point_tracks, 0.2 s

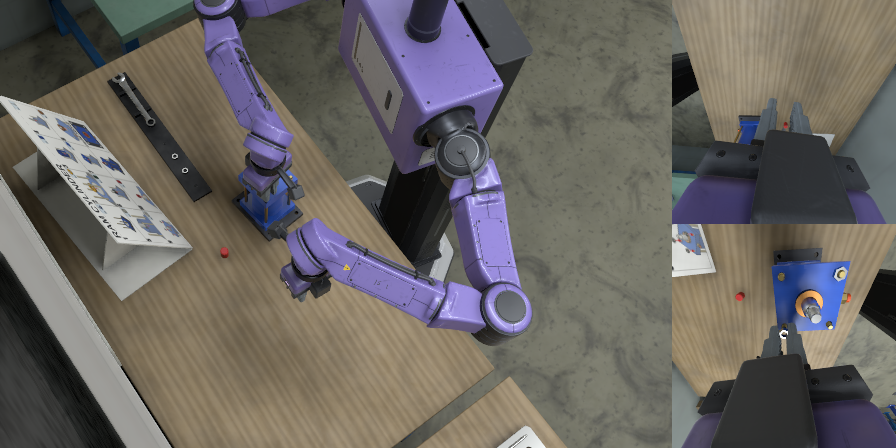R -144 -68 1666, -9 41 91, 63 -68 37, 12. L -55 123 1509, -9 41 91, -83 47 -30, 22. Base. Camera 1688, 9 -41 -91
0: (266.7, 162.2, 1.557)
1: (260.6, 195.2, 1.660)
2: (270.9, 184.8, 1.672)
10: (309.6, 265.1, 1.400)
11: (296.2, 293.9, 1.503)
12: (315.1, 282.8, 1.515)
base: (0.000, 0.000, 0.000)

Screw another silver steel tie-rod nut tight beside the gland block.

0: (266.6, 163.9, 1.563)
1: (262.5, 194.7, 1.668)
2: (268.9, 188.3, 1.675)
